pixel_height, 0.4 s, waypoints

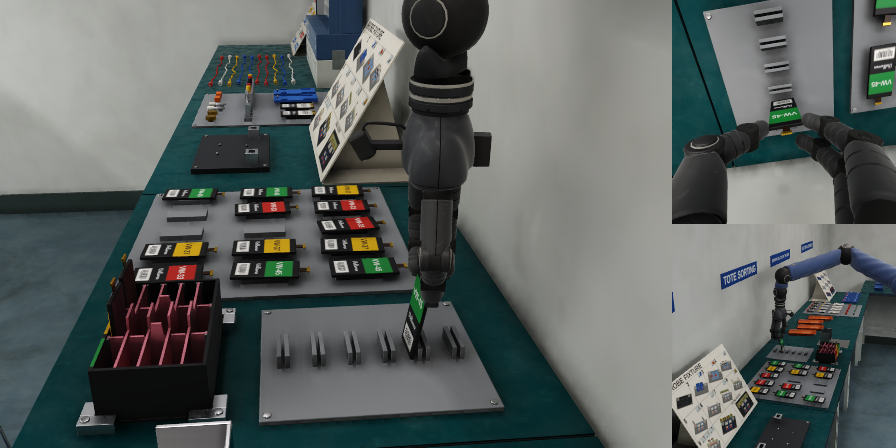R 101 319 623, 1 100 2, 12 -3 99, 37, tips 0 -30 176, 15 32 178, -15 27 177. Camera 416, 0 39 92, 100 0 0

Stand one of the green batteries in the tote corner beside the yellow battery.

R388257117500499501484t500504499i500494499m500500500
